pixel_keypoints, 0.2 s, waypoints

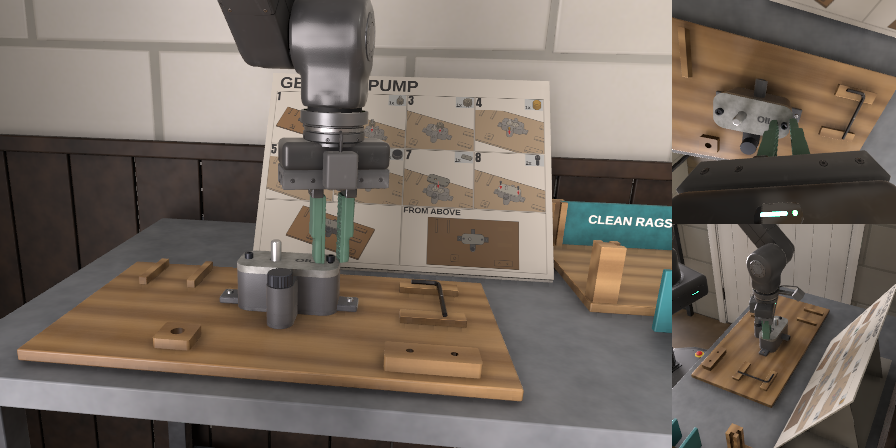R -6 29 609, -3 96 27, 98 -3 21, 16. Camera 272, 3 -96 -27

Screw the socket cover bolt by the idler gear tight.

R497375500481541488506534512
